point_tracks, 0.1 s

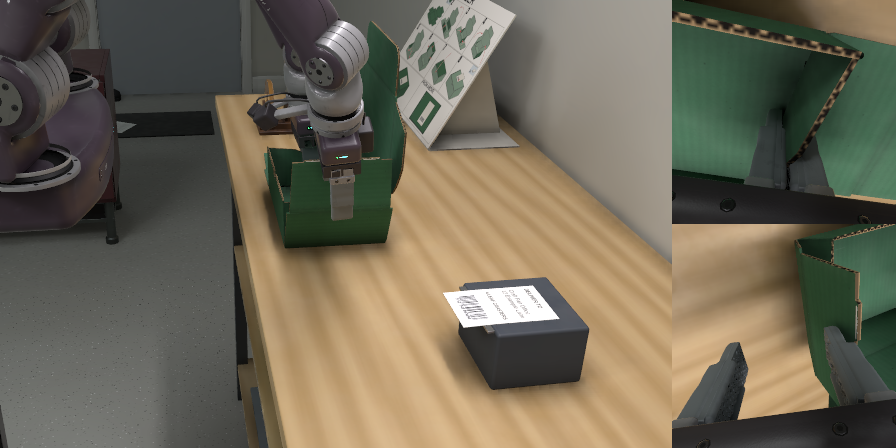R 2 -45 1125, 2 67 74, -16 -73 67, 66. L -43 -81 1439, 4 90 44, -18 -43 89, 6. Base. Camera 571, 3 -90 -43
0: (335.0, 122.8, 1.037)
1: (341.5, 212.7, 1.097)
2: (331.7, 168.5, 1.154)
10: (306.7, 110.3, 1.386)
11: (309.2, 173.4, 1.450)
12: (311.6, 179.2, 1.427)
base: (0.000, 0.000, 0.000)

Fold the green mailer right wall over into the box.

0: (331.3, 111.3, 1.075)
1: (337.0, 201.0, 1.129)
2: (327.0, 160.9, 1.189)
10: (306.0, 113.5, 1.388)
11: (309.7, 176.8, 1.450)
12: (311.6, 181.3, 1.432)
